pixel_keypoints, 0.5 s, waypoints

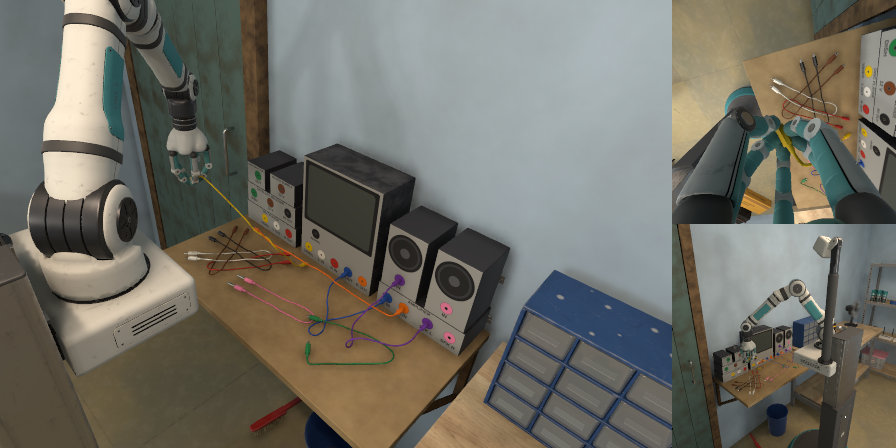R -398 -125 1201, -7 83 55, 93 26 -27, 17, tips 0 -21 146, 11 -3 146, 10 11 145, -9 10 145, -11 -3 146. Base. Camera 853, 7 -83 -55

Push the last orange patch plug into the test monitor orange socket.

R348366505349426503357428506t501520489i469500478m480484484r519487486l529500478 B500500500
